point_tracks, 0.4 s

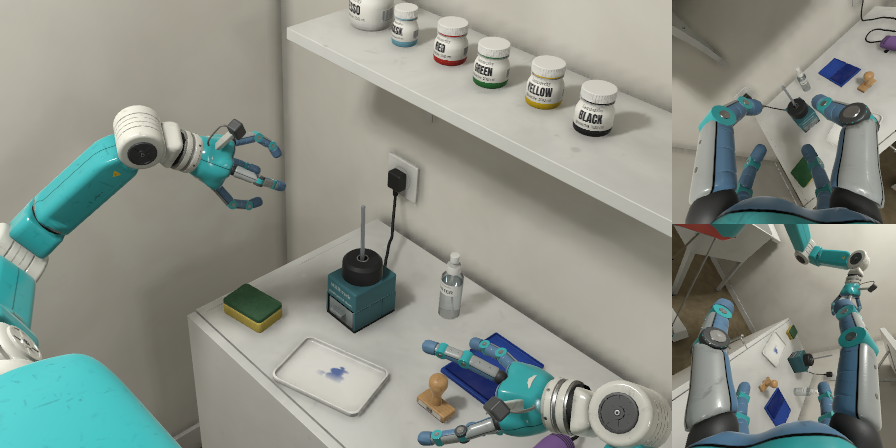R 139 196 1042, -77 -1 64, 49 -66 58, 126, tips 0 -73 123, 72 0 123, 0 72 123, -72 0 123. L -111 -74 1369, 78 23 58, 50 32 -80, 73, tips 0 47 124, 39 0 124, 0 -39 124, -39 0 124. Camera 1081, 1 -81 -58
0: (546.3, 402.8, 0.965)
1: (426.4, 437.7, 1.000)
2: (477.2, 343.3, 1.084)
3: (0.000, -0.073, 0.123)
4: (0.072, 0.000, 0.123)
5: (0.000, 0.072, 0.123)
6: (-0.072, 0.000, 0.123)
10: (196.0, 154.5, 1.299)
11: (276.8, 184.1, 1.331)
12: (250.7, 167.6, 1.406)
13: (0.000, 0.047, 0.124)
14: (0.039, 0.000, 0.124)
15: (0.000, -0.039, 0.124)
16: (-0.039, 0.000, 0.124)

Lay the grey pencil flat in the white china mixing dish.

0: (546.2, 402.9, 0.965)
1: (426.3, 437.8, 1.000)
2: (477.0, 343.4, 1.084)
10: (249.8, 163.1, 1.372)
11: (319.2, 194.8, 1.414)
12: (296.1, 189.8, 1.470)
13: (0.000, 0.037, 0.123)
14: (0.025, 0.000, 0.122)
15: (0.000, -0.025, 0.122)
16: (-0.025, 0.000, 0.122)
